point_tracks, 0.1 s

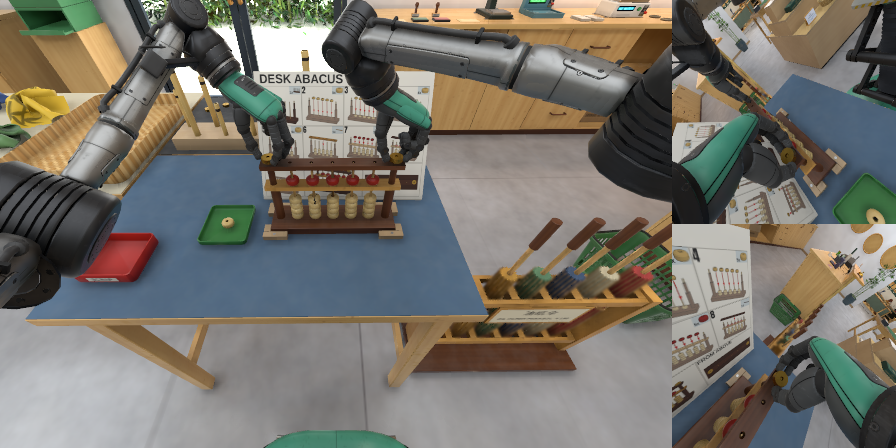R 116 -135 505, 0 68 74, 97 -18 16, 23, tips 15 28 124, 24 65 125, 6 66 125, -10 40 66, -21 39 60. L -132 -133 502, -1 68 73, -96 -22 20, 22, tips 15 -28 124, 24 -64 125, 6 -65 125, -10 -40 66, -21 -39 60. Base. Camera 473, 0 -67 -74
0: (407.7, 87.5, 0.417)
1: (384.5, 154.7, 0.501)
2: (405.2, 151.8, 0.508)
3: (0.015, 0.028, 0.124)
4: (0.024, 0.065, 0.125)
5: (0.006, 0.066, 0.125)
6: (-0.010, 0.040, 0.066)
7: (-0.021, 0.039, 0.060)
10: (252.2, 87.7, 0.415)
11: (256.4, 152.2, 0.506)
12: (276.1, 155.8, 0.498)
13: (0.015, -0.028, 0.124)
14: (0.024, -0.064, 0.125)
15: (0.006, -0.065, 0.125)
16: (-0.010, -0.040, 0.066)
17: (-0.021, -0.039, 0.060)
base: (0.000, 0.000, 0.000)

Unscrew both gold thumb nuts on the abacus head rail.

0: (407.8, 87.9, 0.417)
1: (385.6, 155.6, 0.500)
2: (404.2, 151.6, 0.510)
3: (0.015, 0.031, 0.124)
4: (0.024, 0.066, 0.125)
5: (0.006, 0.067, 0.125)
6: (-0.010, 0.041, 0.066)
7: (-0.021, 0.040, 0.060)
10: (252.2, 88.0, 0.415)
11: (257.5, 153.0, 0.505)
12: (275.3, 155.1, 0.501)
13: (0.015, -0.029, 0.124)
14: (0.024, -0.060, 0.125)
15: (0.006, -0.063, 0.125)
